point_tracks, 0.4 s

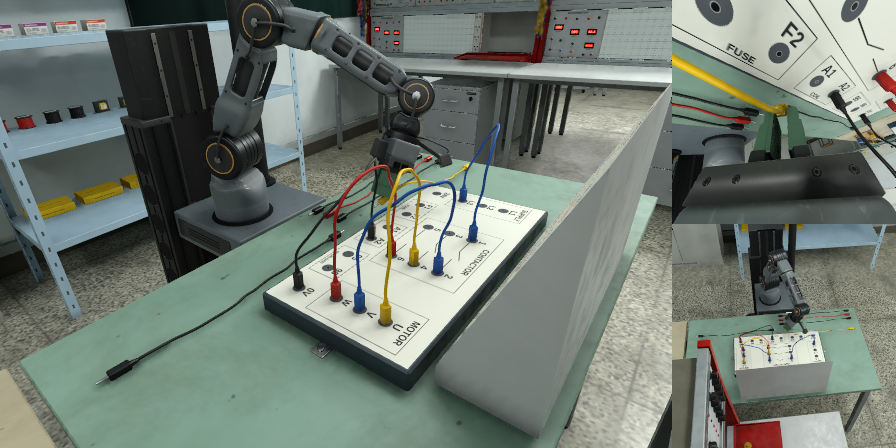R 96 -71 863, -32 92 23, 20 30 -93, 12. Base. Camera 431, -5 -89 -46
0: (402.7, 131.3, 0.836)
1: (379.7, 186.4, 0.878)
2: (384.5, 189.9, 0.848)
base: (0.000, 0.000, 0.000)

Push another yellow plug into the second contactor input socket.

0: (408.1, 128.3, 0.803)
1: (394.3, 186.9, 0.854)
2: (395.4, 189.6, 0.835)
